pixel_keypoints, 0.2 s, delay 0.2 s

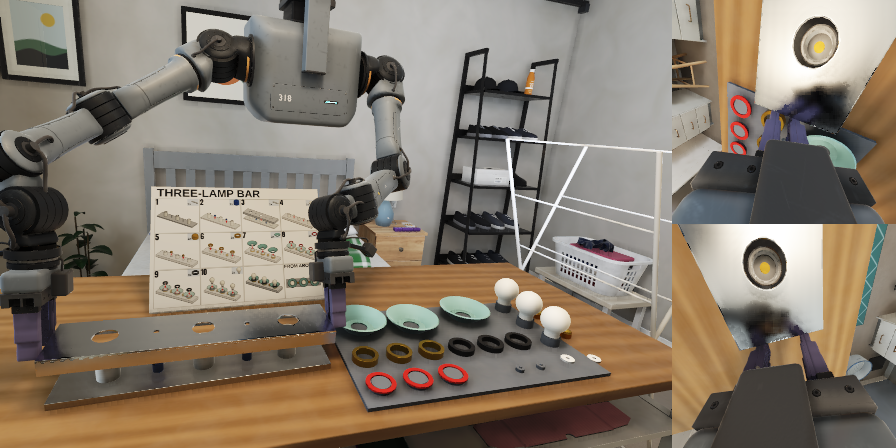R -460 186 584, -4 100 9, 33 10 -94, 44. L 0 186 735, 5 100 -6, -35 7 94, 14. Base. Camera 446, 8 -96 -26

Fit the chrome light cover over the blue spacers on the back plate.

R208572507219674503204698511 L491553499491644494496647501
